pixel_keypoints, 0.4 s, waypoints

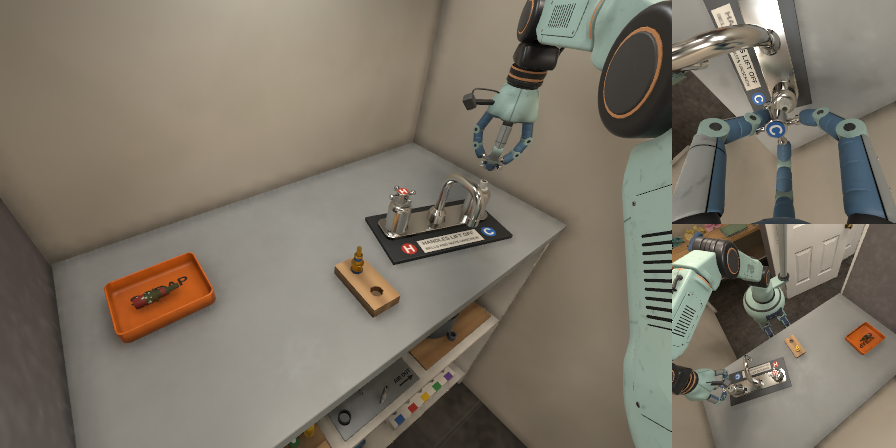R 331 -140 697, -5 76 65, 45 -56 70, 40, tips 0 -28 147, 24 14 146, -24 14 146. Base. Camera 490, 5 -76 -64

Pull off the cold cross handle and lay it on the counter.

R678299355650406376653391367t500513495i483490492m517490493
